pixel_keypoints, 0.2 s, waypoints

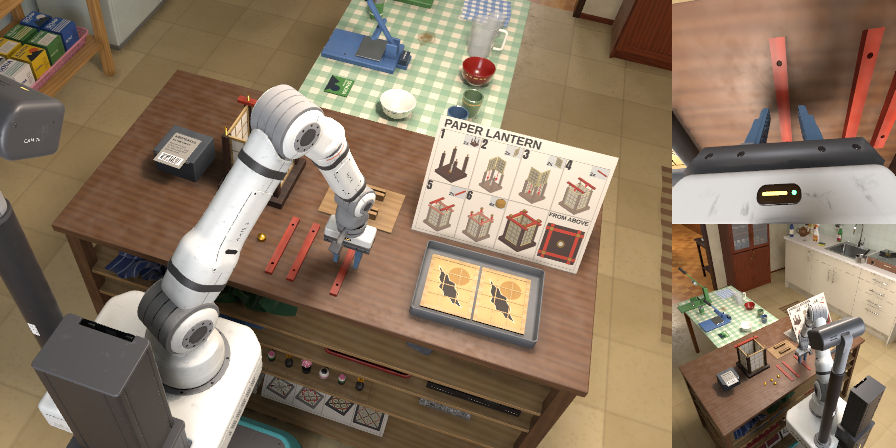R 26 85 1573, -7 64 76, -94 -30 17, 40. Base. Camera 1282, 6 -64 -76

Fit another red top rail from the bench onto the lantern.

R513509507521562506498551507 B500500500
